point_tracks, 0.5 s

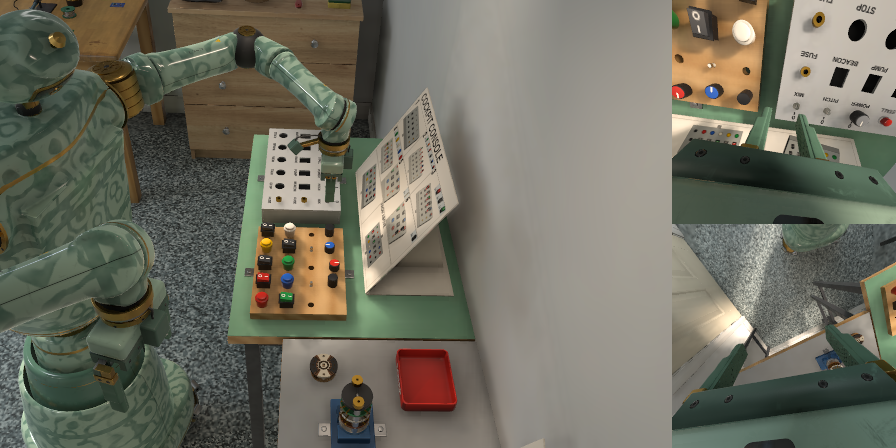R -262 191 820, -6 73 68, 26 -64 72, 110. L -14 -77 1401, -6 72 69, 3 -69 72, 35. Base. Camera 969, 5 -73 -68
0: (125.4, 307.2, 0.739)
1: (116.2, 405.4, 0.773)
2: (163.5, 327.1, 0.867)
10: (332.1, 147.6, 1.318)
11: (329.4, 182.0, 1.420)
12: (328.6, 197.3, 1.381)
base: (0.000, 0.000, 0.000)

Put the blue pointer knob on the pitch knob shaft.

0: (125.3, 307.4, 0.739)
1: (116.2, 405.6, 0.773)
2: (163.5, 327.2, 0.867)
10: (333.0, 183.5, 1.250)
11: (330.1, 217.3, 1.352)
12: (330.2, 234.4, 1.312)
